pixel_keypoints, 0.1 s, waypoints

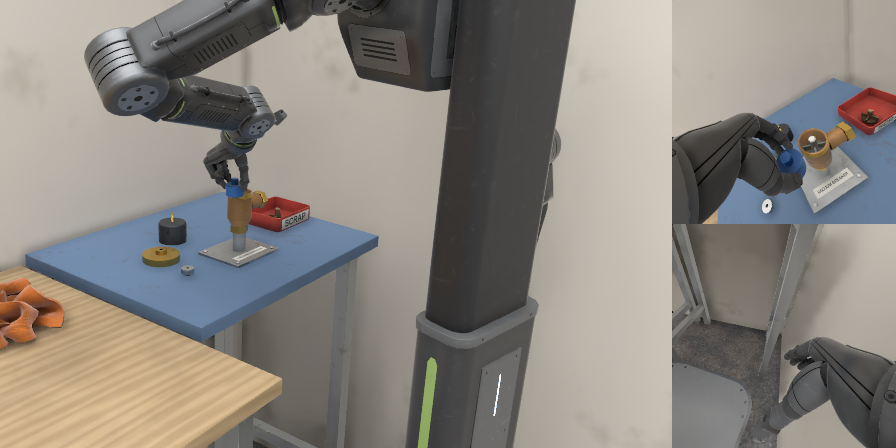R 244 263 1576, -26 96 3, -58 -18 80, 81, tips 13 -10 103, 18 89 104, 3 90 105, -11 90 102, -24 88 86. L -198 -79 1411, 12 83 55, 81 25 -54, 30, tips 12 -16 104, 20 -58 106, 5 -59 105, -8 -36 47, -18 -35 43. Base. Camera 1402, 6 -94 -34

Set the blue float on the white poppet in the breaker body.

R625599500 L389340522408423523396418518t501488498i499506499m500506498r500500500l501501501 B501500500
